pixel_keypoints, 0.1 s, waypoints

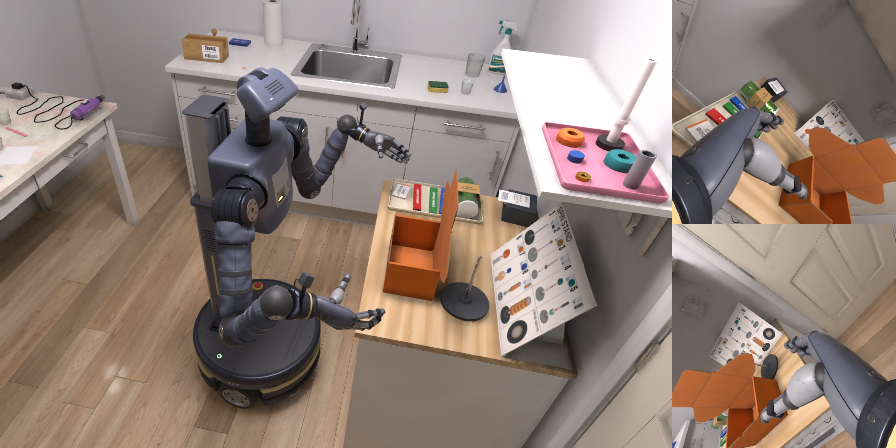R 66 173 1109, 63 -34 70, 66 71 -25, 96, tips 15 -12 123, 21 106 124, 4 106 125, -13 107 122, -28 104 102. L 208 -244 1632, 36 74 -57, -88 7 -47, 96, tips 15 12 123, 21 -106 124, 4 -106 125, -13 -107 122, -28 -104 102. Base. Camera 1079, 6 -77 -64

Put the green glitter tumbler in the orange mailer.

R495639500510577500542631500 L543365500544397500570397500 B541500500
